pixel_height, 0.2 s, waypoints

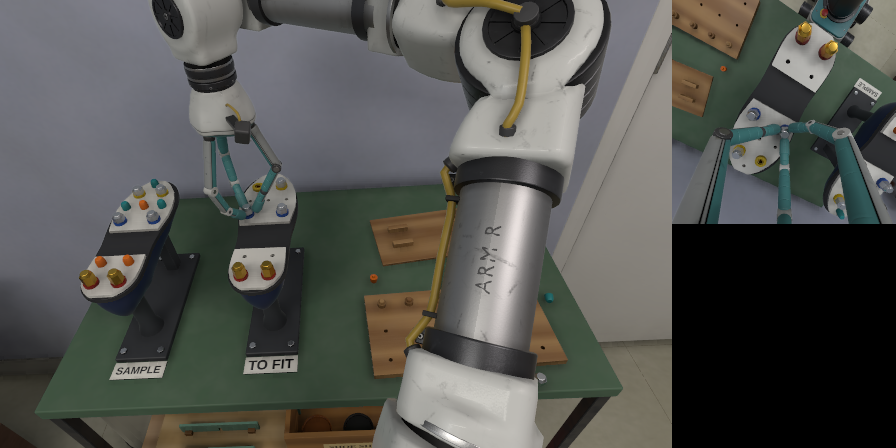R -167 411 503, 0 100 0, -100 0 -1, 15, tips 0 -13 199, 13 7 199, -11 7 199. Base. Camera 590, -4 67 74, 100 6 0

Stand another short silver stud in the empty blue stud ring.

R246206178500485500504t500497500i501501500m498501500 B500500500
